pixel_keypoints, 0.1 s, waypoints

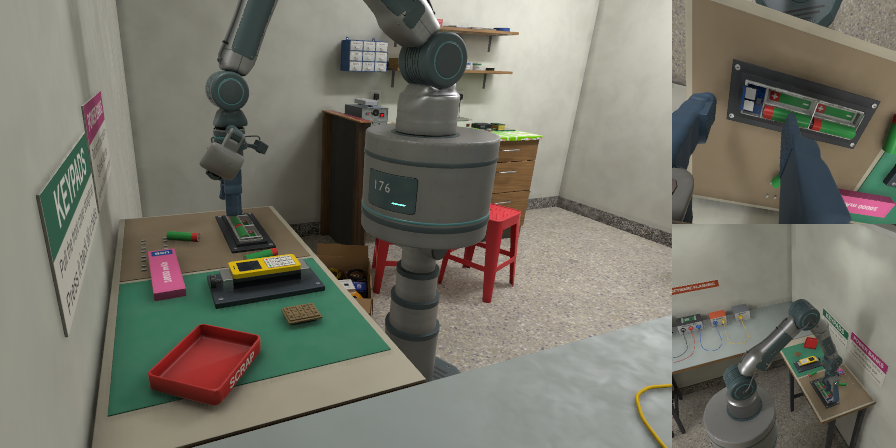R -223 -31 963, -2 94 34, 36 32 -88, 77. Base. Camera 351, 3 -94 -34

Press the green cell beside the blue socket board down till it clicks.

R395383467399459470398477461 B500500500
